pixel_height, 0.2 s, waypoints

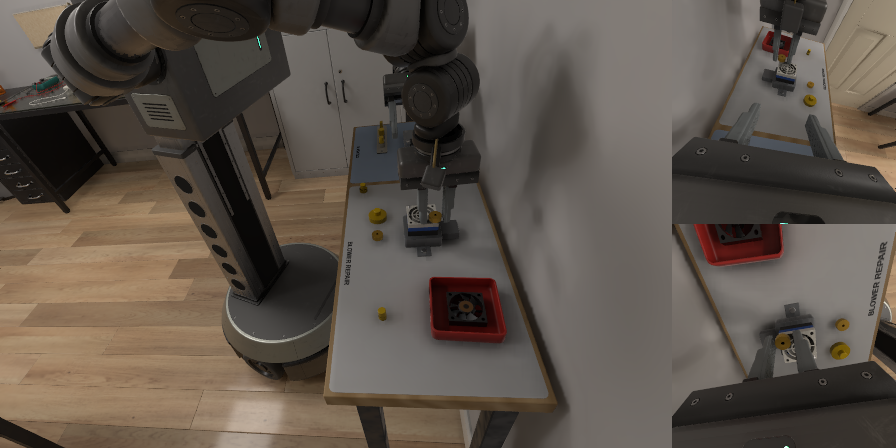R 104 395 441, 0 100 0, -100 0 4, 26. L 103 345 645, -8 53 -84, -100 0 9, 64. Base. Camera 461, -10 66 74, 99 15 0

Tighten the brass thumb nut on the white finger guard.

R434213066500442500500 L413128115500500500500 B500500500
